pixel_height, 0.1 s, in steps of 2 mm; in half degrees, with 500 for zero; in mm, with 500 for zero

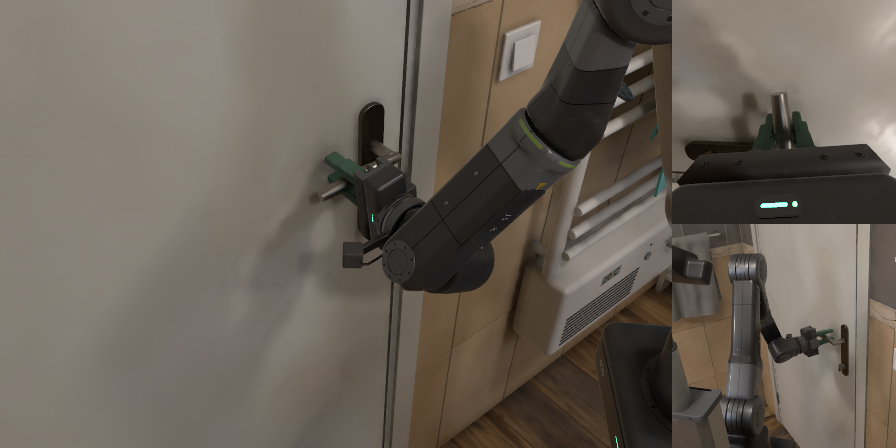R -5 546 760, -60 0 80, -11 -99 -8, 23. Camera 1593, -1 64 76, 100 1 0

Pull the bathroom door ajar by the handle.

R336169524500500500477
